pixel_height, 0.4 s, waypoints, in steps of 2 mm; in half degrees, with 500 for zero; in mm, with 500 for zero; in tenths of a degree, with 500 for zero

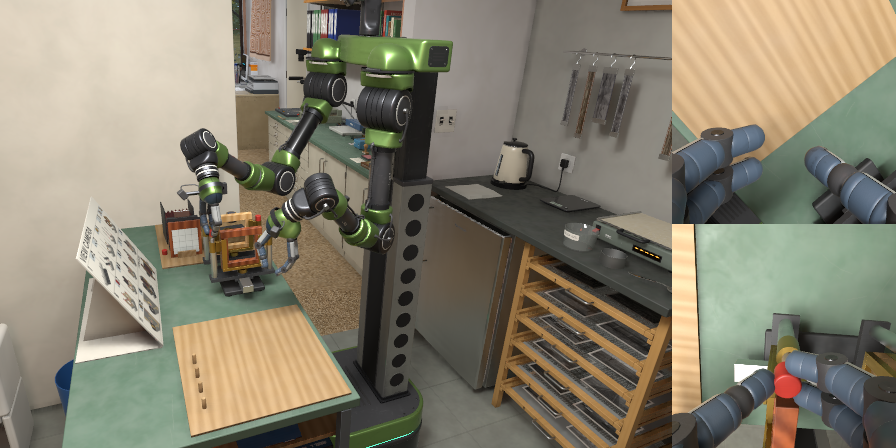R -324 527 1213, -1 100 1, -55 -1 84, 7, tips 0 -13 145, 12 10 146, -12 12 147. L -140 566 1086, -23 97 -11, -93 -19 31, 25, tips 0 22 145, 12 -21 147, -12 -21 147. Base. Camera 1605, 2 38 93, 100 -4 0

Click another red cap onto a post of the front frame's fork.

R212229539500500500493t500508497i500495499m500491497 L272265519500500500501t500499500i500501500m500501500 B500500500
